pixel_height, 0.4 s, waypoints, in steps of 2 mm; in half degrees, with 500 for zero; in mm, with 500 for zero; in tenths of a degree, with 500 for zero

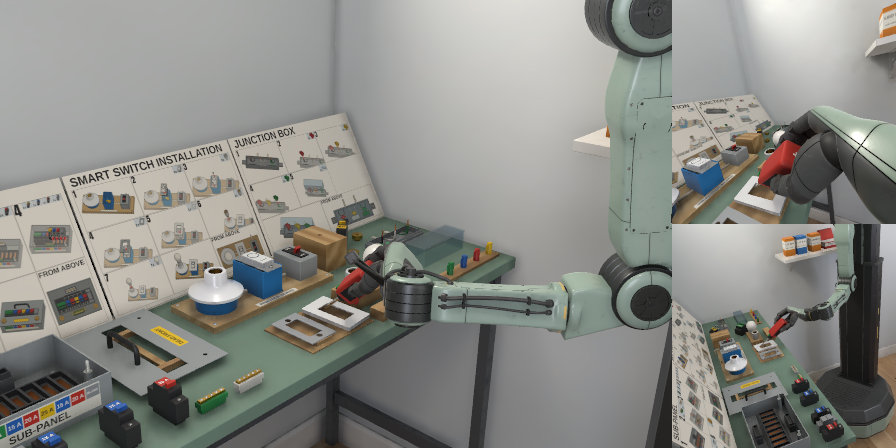R 62 590 1283, -50 58 64, 56 -34 75, 35, tips 16 26 148, 31 79 149, 8 82 148, -13 51 68. Base. Camera 1518, 1 35 94, 100 -2 0

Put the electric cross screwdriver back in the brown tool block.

R368266478495500497485t507546483i496481493m499481493r500499500 B500500500
